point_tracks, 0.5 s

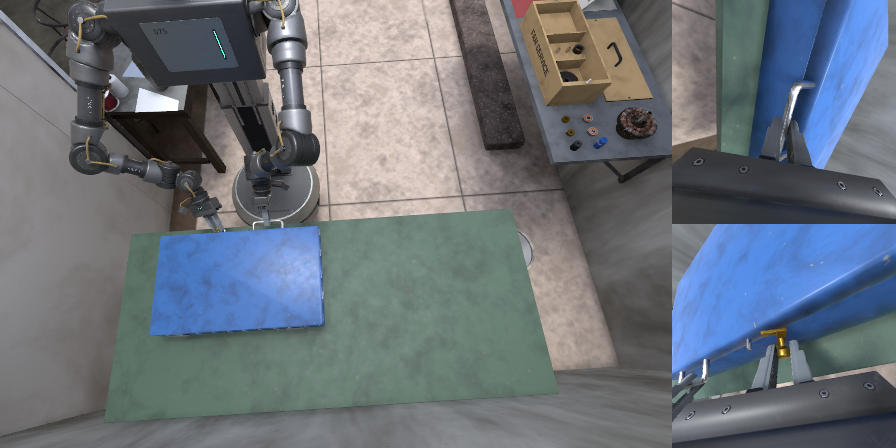R -461 19 1327, 36 84 39, -89 19 42, 18. L -264 -8 1304, 5 91 41, 2 41 -91, 10. Base. Camera 1333, -3 -34 -94
0: (201.3, 201.2, 1.280)
1: (220.8, 227.0, 1.319)
2: (213.6, 228.7, 1.335)
10: (261.9, 191.4, 1.255)
11: (265.5, 222.6, 1.290)
12: (266.8, 219.5, 1.317)
base: (0.000, 0.000, 0.000)

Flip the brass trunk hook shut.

0: (204.0, 200.4, 1.273)
1: (222.6, 226.7, 1.315)
2: (215.5, 228.3, 1.328)
10: (262.1, 192.1, 1.257)
11: (265.8, 223.0, 1.295)
12: (267.0, 220.2, 1.319)
